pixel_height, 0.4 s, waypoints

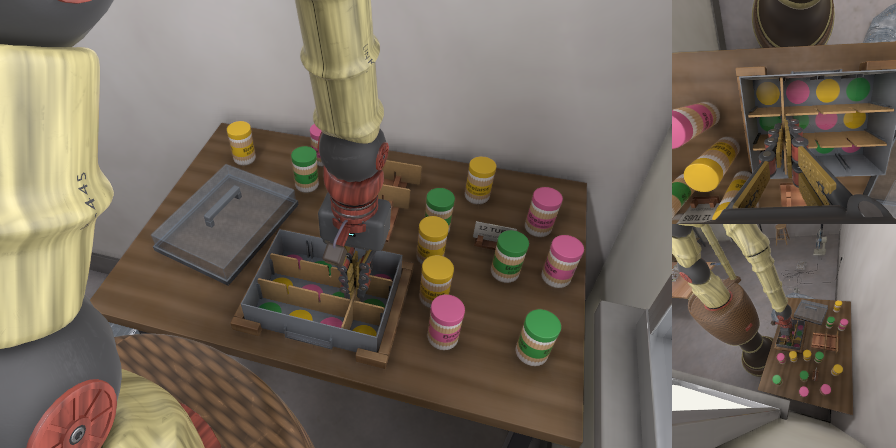R 4 710 537, 0 100 0, -95 0 30, 2. Base. Camera 766, -3 72 69, 100 4 0

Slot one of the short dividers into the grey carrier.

R356285056500500500515 B500500500
